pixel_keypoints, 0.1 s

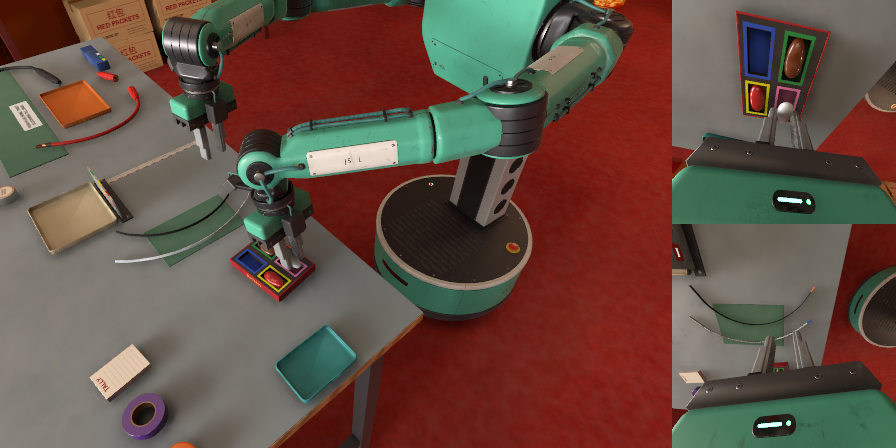R -244 -149 847, -3 72 69, 62 -53 58, 27. L -80 60 774, 15 75 64, 65 -56 51, 20. Camera 652, -1 -68 -73

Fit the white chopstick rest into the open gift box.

R366302500 L440476509460548502452557515
